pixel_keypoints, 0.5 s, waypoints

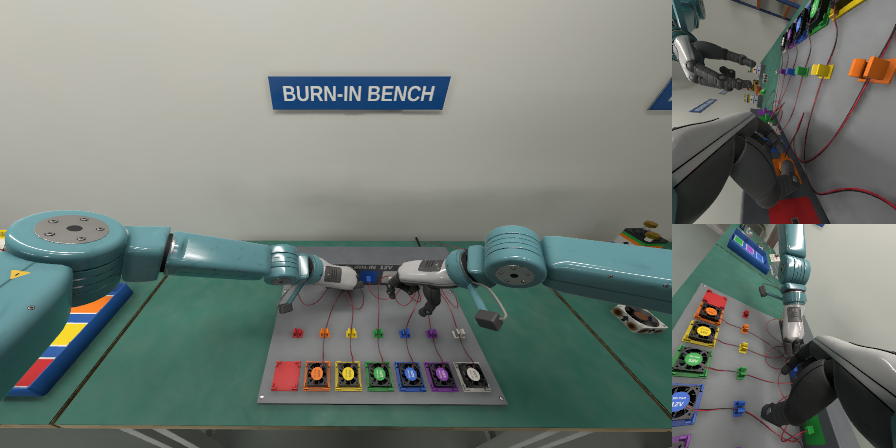R 152 167 477, -3 78 62, -82 -38 44, 34, tips 15 13 124, 15 80 125, 6 44 75. L 28 158 608, 19 31 93, -98 -1 21, 1, tips 19 -34 106, 20 -57 108, 6 -44 63. Base. Head 0 37. Camera 518, 0 -80 -60

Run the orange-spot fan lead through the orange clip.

R585559500583626497557604503t500501500i500500500m500500500 L500579503506584502510585505t500492496i501509495m500500500 B500500500
